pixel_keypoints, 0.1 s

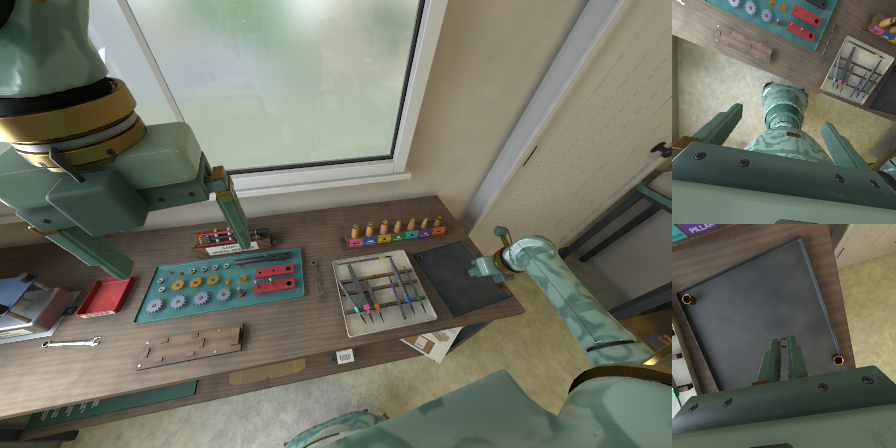R 435 150 696, -5 41 91, 99 -12 10, 11. L -162 28 239, 1 68 73, 95 -23 21, 110. Base. Camera 1349, 0 -69 -73

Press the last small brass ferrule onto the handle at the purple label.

R653533528625551524630550522 L260379503 B500500500
